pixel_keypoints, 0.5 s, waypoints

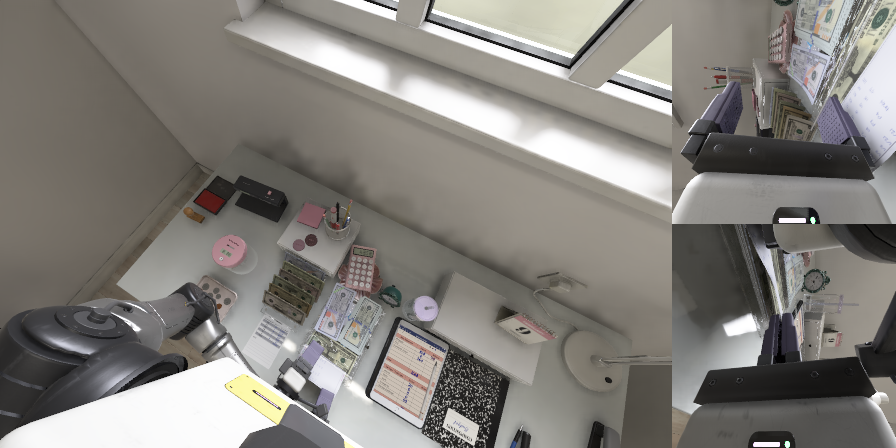R -27 479 688, 38 -68 63, 14 -63 -76, 2. L -61 359 697, 57 -61 55, -18 57 80, 94. Base. Camera 1633, 0 -36 -93

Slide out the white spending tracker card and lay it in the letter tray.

R475871420497794427498792435 L448750506474694509480683514 B500500500
